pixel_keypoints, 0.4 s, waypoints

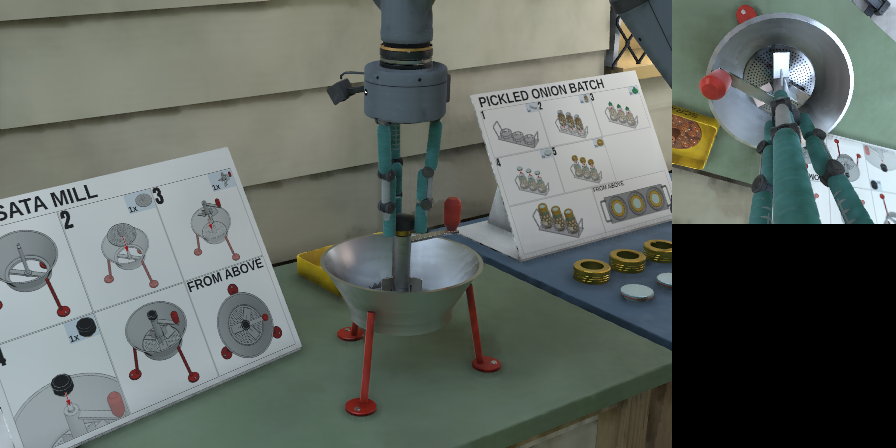R 84 -4 1219, 0 94 33, 28 32 -90, 32. Base. Camera 616, 0 -94 -34

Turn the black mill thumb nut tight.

R567356500556482504574505495 B500500500
